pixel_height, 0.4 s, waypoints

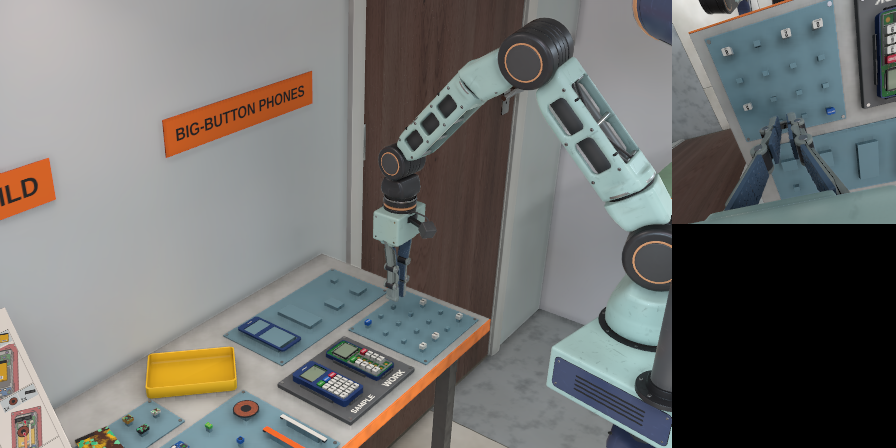R 124 841 1402, 0 100 0, -62 0 -78, 12. Base. Camera 898, 0 44 90, 100 0 0

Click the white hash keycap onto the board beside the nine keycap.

R390324062500500500488 B500500500
